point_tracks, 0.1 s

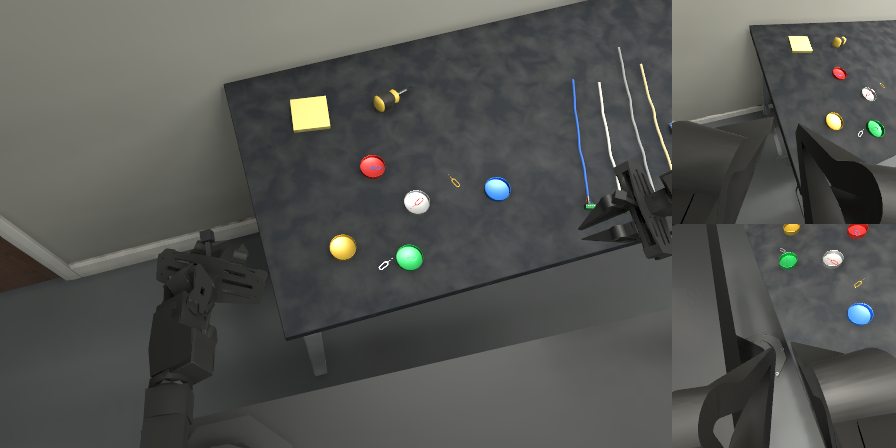R 406 13 912, -56 39 73, -14 -92 37, 16. L -159 39 872, 14 -33 93, 97 22 -7, 23. Camera 1804, -1 -39 -92
0: (661.7, 200.1, 0.824)
1: (591.6, 241.5, 0.905)
2: (584.7, 220.9, 0.919)
10: (203.2, 282.2, 0.760)
11: (244.9, 251.8, 0.871)
12: (218.0, 245.6, 0.874)

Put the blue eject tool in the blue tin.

0: (668.1, 199.7, 0.821)
1: (597.1, 241.2, 0.902)
2: (590.1, 220.7, 0.915)
10: (220.3, 262.9, 0.783)
11: (263.3, 239.7, 0.892)
12: (241.4, 231.2, 0.896)
